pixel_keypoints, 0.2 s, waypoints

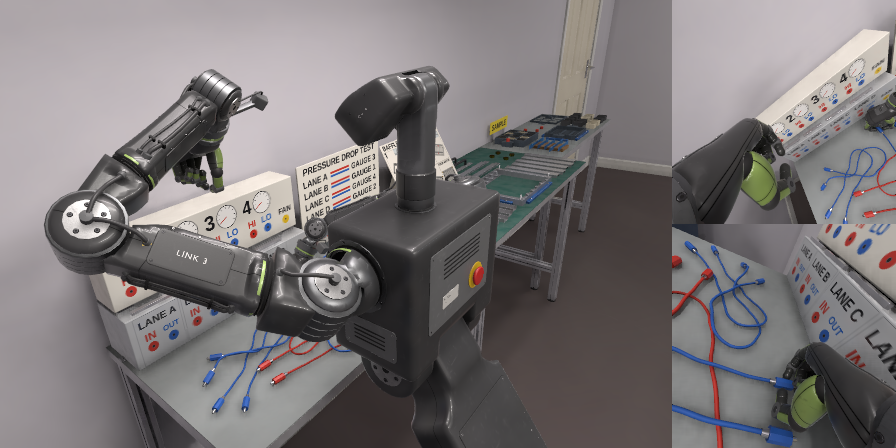R -125 224 1314, 12 96 27, -94 20 -29, 5, tips 18 32 107, 18 61 108, 6 43 74, -10 40 66, -21 39 59. L -248 -60 893, 7 91 42, 74 23 -63, 4, tips 17 -33 106, 18 -61 108, 6 -44 74, -10 -40 66, -22 -39 60. Base. Camera 738, -6 -91 -42

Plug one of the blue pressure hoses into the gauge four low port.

R450556500459614499453615501t500501500i500496500m500500500l500500500 L362363500378455498369451502t500500500i500500500m500500500r500500500l500500500 B500500500
